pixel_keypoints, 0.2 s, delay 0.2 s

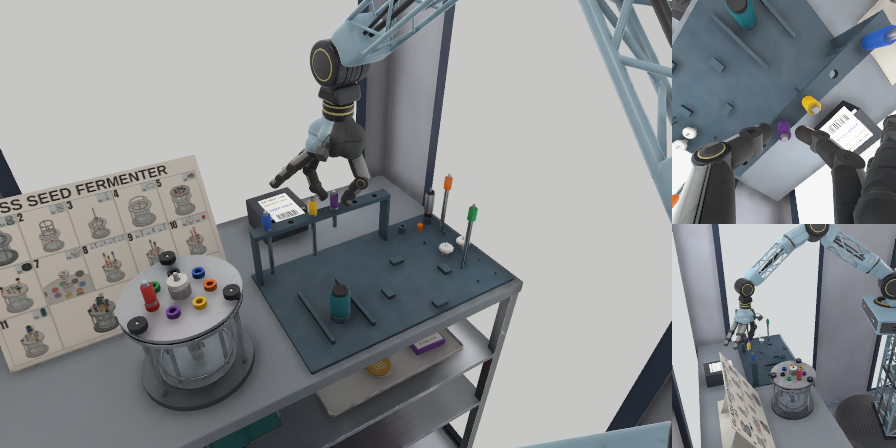R -3 -65 976, -4 81 59, -94 -24 26, 30, tips 0 -28 176, 30 125 157, 0 25 178, -30 125 157. Camera 690, -1 -82 -58

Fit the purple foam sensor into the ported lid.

R500377500506457502489450499t500505500i500500500m500494500r500500500
